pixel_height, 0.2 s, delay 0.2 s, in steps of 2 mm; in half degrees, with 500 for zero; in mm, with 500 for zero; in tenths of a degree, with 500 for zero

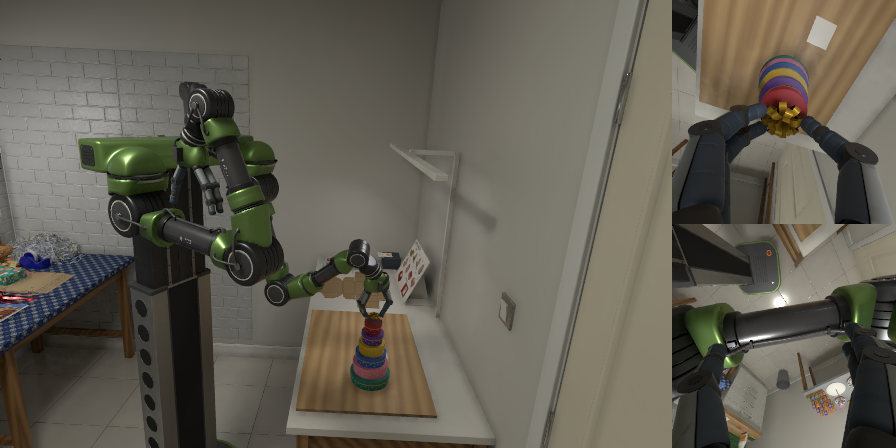R -329 223 938, 0 100 0, 85 0 -52, 126, tips 0 -75 146, 12 74 147, -12 74 147. L 163 669 1264, 0 100 -1, 97 0 24, 36, tips 0 27 145, 12 -26 146, -12 -26 147. Base. Camera 1742, 1 27 96, 100 -4 0

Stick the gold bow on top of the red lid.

R193202760 L373316531500500500485t500495499i500504499m500505499 B500500500
